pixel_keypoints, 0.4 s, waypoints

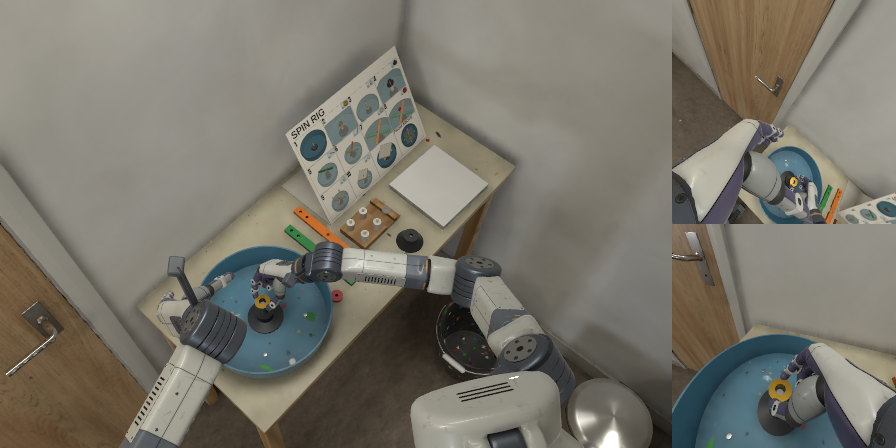R -175 179 1496, -37 78 50, -74 -57 35, 18, tips 15 23 124, 15 67 125, 7 45 63, -10 43 56, -22 42 51. L -235 111 1078, 17 -31 93, 89 -35 -28, 96, tips 15 12 123, 21 -106 124, 4 -106 125, -13 -107 122, -28 -104 102. Camera 1470, 0 -52 -85

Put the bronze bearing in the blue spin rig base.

R442557506430617508423609505t501516496i503483495m500500500r500500500l501499500 L334643500
